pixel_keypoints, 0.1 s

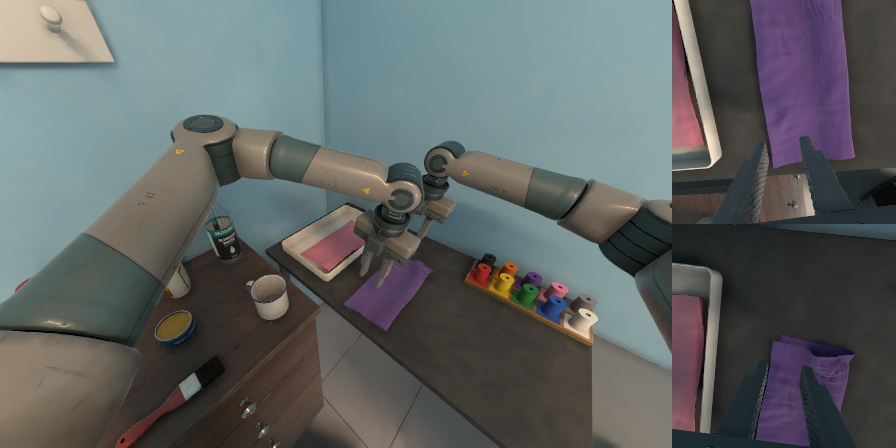R 219 47 675, -10 75 66, 73 51 -46, 36. L 89 131 561, -10 75 65, 73 50 -46, 36. Base. Head 11 36. Camera 1380, 0 -81 -59

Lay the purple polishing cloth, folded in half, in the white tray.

R598489462574529466591545463 L560547454557608456538586460 B500500500
